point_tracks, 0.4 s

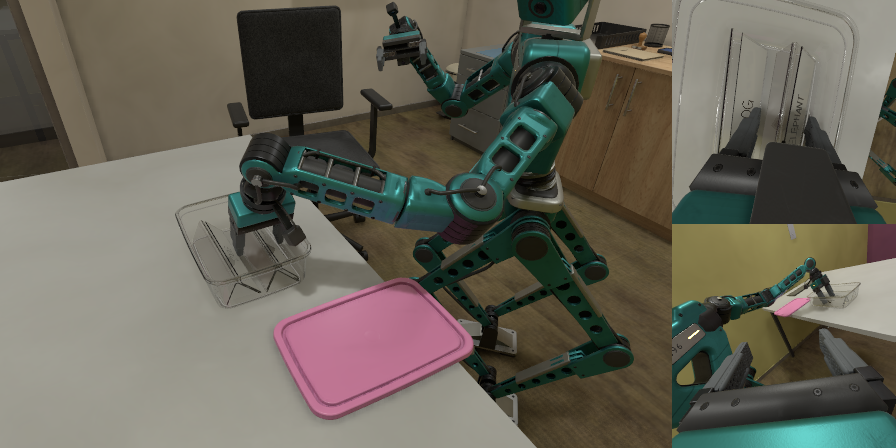R 161 -403 1106, -12 67 -73, -97 7 23, 94. L -138 29 796, -19 56 80, 88 -27 40, 64. Camera 498, -1 -83 -55
0: (401.1, 41.6, 1.194)
1: (423.8, 56.1, 1.093)
2: (377.4, 63.3, 1.119)
10: (261.4, 198.1, 0.699)
11: (279.4, 232.5, 0.812)
12: (234.6, 245.9, 0.779)

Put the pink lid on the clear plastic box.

0: (401.1, 41.7, 1.194)
1: (423.8, 56.2, 1.093)
2: (377.4, 63.4, 1.119)
10: (261.1, 169.5, 0.667)
11: (268.9, 212.7, 0.772)
12: (244.2, 220.2, 0.753)
